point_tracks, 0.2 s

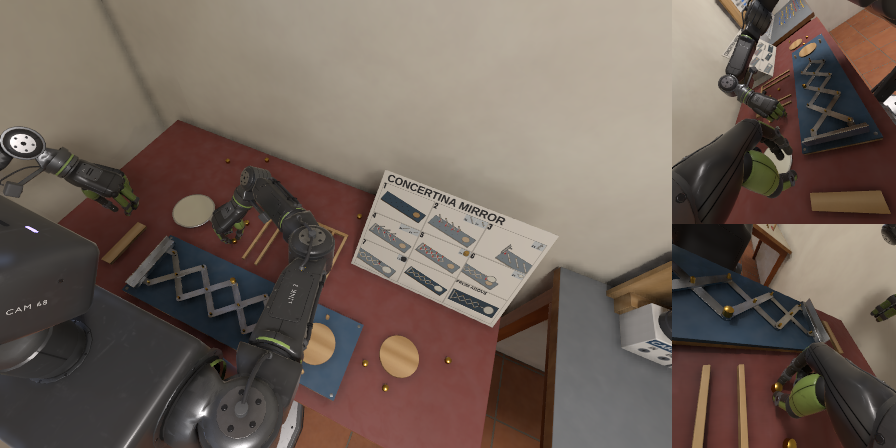R -308 44 933, -9 55 83, -86 37 -34, 2, tips 15 33 125, 16 58 126, 6 44 69, -10 40 61, -21 40 55. L -551 -40 799, -5 54 84, -100 -9 -1, 22, tips 15 -29 124, 24 -65 125, 6 -66 125, -10 -40 66, -22 -39 60. Base. Camera 838, 6 -54 -84
0: (223.7, 214.6, 0.834)
1: (235.7, 236.2, 0.937)
2: (228.4, 239.1, 0.929)
3: (0.015, 0.033, 0.125)
4: (0.016, 0.058, 0.126)
5: (0.006, 0.044, 0.069)
6: (-0.010, 0.040, 0.061)
7: (-0.021, 0.040, 0.055)
10: (92.0, 176.2, 0.698)
11: (112.1, 206.7, 0.799)
12: (128.3, 208.1, 0.799)
13: (0.015, -0.029, 0.124)
14: (0.024, -0.065, 0.125)
15: (0.006, -0.066, 0.125)
16: (-0.010, -0.040, 0.066)
17: (-0.022, -0.039, 0.060)
base: (0.000, 0.000, 0.000)

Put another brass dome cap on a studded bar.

0: (223.3, 213.7, 0.829)
1: (235.0, 235.7, 0.932)
2: (228.4, 238.3, 0.925)
3: (0.016, 0.038, 0.124)
4: (0.016, 0.054, 0.125)
5: (0.006, 0.044, 0.067)
6: (-0.010, 0.041, 0.059)
7: (-0.021, 0.041, 0.053)
10: (92.1, 176.1, 0.698)
11: (112.1, 206.7, 0.799)
12: (128.4, 208.1, 0.799)
13: (0.015, -0.028, 0.124)
17: (-0.021, -0.039, 0.060)
